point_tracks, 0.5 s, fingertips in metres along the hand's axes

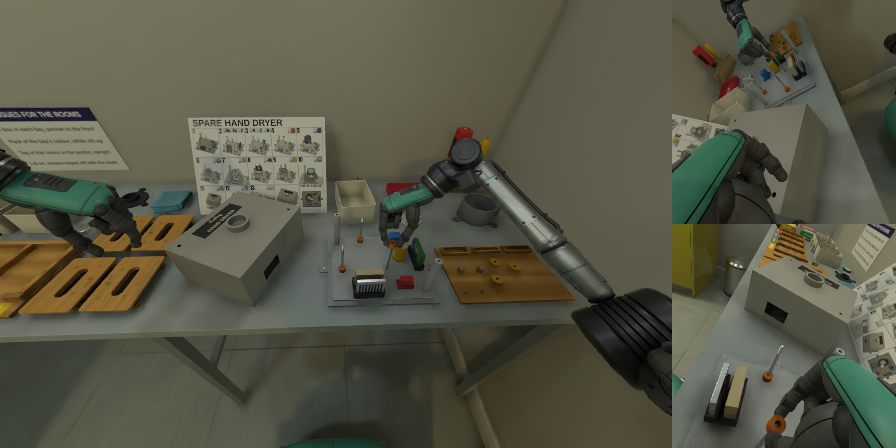R 128 38 509, -8 90 43, -98 -16 15, 6, tips 15 31 124, 16 58 126, 6 45 65, -10 42 58, -21 41 52. L -379 37 384, 0 75 66, -95 20 -23, 26, tips 15 -19 124, 15 -75 125, 7 -43 74, -10 -40 66, -21 -39 59. Base. Camera 478, 0 -75 -66
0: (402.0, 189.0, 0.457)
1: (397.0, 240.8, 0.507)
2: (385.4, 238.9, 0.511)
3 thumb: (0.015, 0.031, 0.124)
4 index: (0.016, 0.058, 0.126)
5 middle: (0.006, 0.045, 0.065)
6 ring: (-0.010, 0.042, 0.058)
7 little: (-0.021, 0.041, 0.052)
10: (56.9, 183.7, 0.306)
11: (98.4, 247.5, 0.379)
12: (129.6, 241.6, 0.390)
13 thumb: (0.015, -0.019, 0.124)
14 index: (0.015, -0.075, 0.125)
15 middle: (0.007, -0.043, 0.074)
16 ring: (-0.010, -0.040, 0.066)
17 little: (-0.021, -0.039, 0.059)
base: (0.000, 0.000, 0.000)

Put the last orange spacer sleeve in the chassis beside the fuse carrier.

0: (400.7, 194.2, 0.465)
1: (394.6, 244.5, 0.516)
2: (385.8, 243.0, 0.519)
3 thumb: (0.016, 0.038, 0.122)
4 index: (0.017, 0.051, 0.124)
6 ring: (-0.011, 0.042, 0.057)
10: (57.0, 183.7, 0.306)
11: (98.4, 247.5, 0.379)
12: (129.7, 241.5, 0.390)
15 middle: (0.007, -0.044, 0.073)
16 ring: (-0.010, -0.040, 0.065)
